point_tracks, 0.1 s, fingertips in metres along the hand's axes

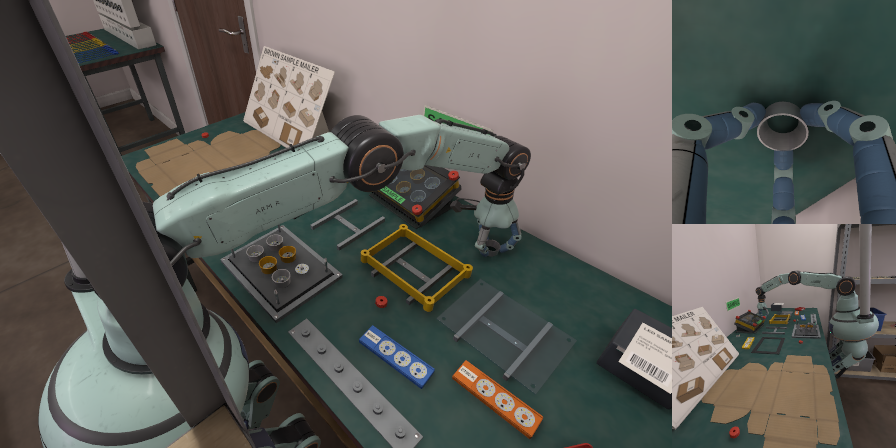R 387 55 953, 14 77 62, 74 -50 46, 34, tips 0 -26 146, 21 12 146, -22 12 146. Base. Camera 694, -4 -76 -65
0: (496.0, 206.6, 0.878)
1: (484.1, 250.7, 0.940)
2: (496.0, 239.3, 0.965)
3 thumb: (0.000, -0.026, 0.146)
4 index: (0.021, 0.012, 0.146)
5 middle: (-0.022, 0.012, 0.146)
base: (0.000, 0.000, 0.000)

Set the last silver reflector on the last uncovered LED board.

0: (496.5, 201.8, 0.869)
1: (486.1, 245.1, 0.935)
2: (494.9, 236.9, 0.952)
3 thumb: (0.000, -0.018, 0.144)
4 index: (0.011, 0.005, 0.141)
5 middle: (-0.011, 0.007, 0.142)
